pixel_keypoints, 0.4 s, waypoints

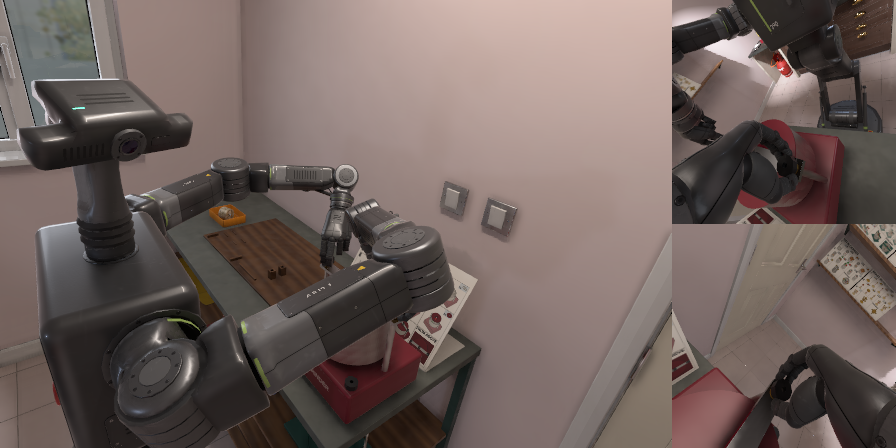R 136 194 844, -8 90 43, 77 33 -55, 23, tips 14 26 124, 24 64 125, 6 65 125, -10 43 56, -22 42 51. L -20 94 1020, -7 90 42, 15 -41 90, 24, tips 15 -26 124, 23 -64 125, 7 -65 125, -10 -42 56, -22 -42 51. Base. Camera 812, 8 -90 -43

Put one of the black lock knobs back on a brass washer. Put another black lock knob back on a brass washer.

R567559502552618508567636495t500497500i500501500m500501500r500500500l500500500 L496491500495544503488557498t501502500i500498500m500499500r499500501l501501501 B500500500
